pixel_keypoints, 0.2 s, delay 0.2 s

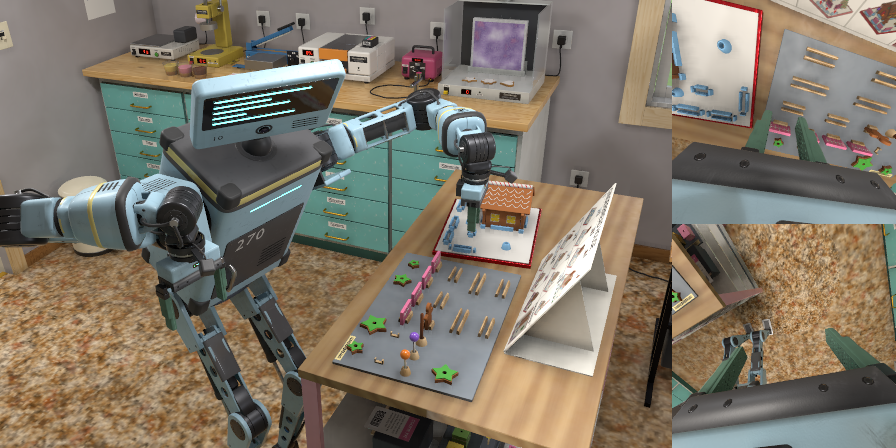R -264 159 1280, 4 87 49, -66 39 -64, 110. L 352 -4 1724, 6 87 49, -37 48 -80, 34. Base. Camera 1012, -4 -87 -49

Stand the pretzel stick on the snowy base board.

R352543500387600500333648500 L623463457619535457624519458 B500500500
